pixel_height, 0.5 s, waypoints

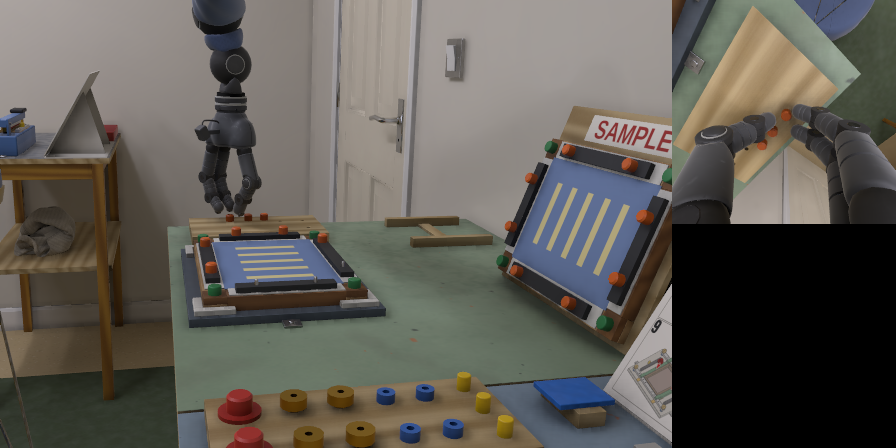R -195 283 1354, 0 100 0, -76 0 64, 20, tips 0 -22 177, 15 20 178, -15 20 178. Base. Camera 339, 1 23 97, 100 -3 0

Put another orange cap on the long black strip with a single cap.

R230210040500500500501t500499500i500500500m500500500 B500500500
